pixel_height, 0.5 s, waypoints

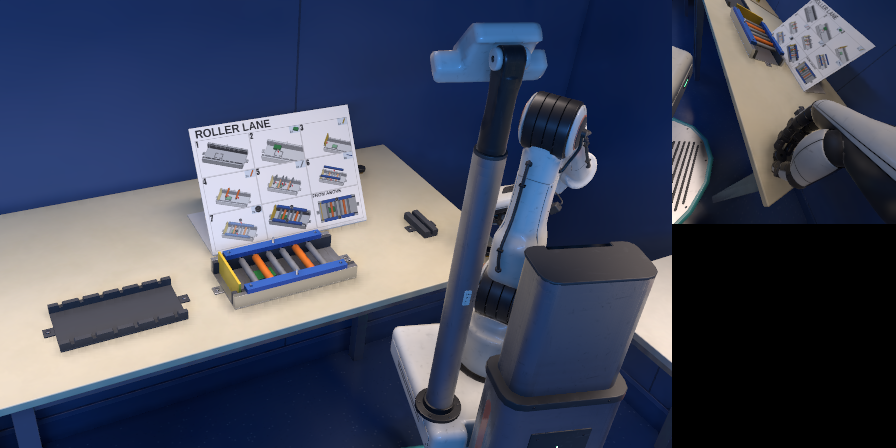R 451 1029 1500, -2 100 0, -94 -2 35, 19, tips 21 46 177, 34 86 178, 9 87 178, -14 59 82, -30 58 74. Base. Camera 1054, 4 55 84, 100 -7 0

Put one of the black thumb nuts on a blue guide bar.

R477223082501503500484t501512497i498493498m500495498r499502497l500500499 B500500500
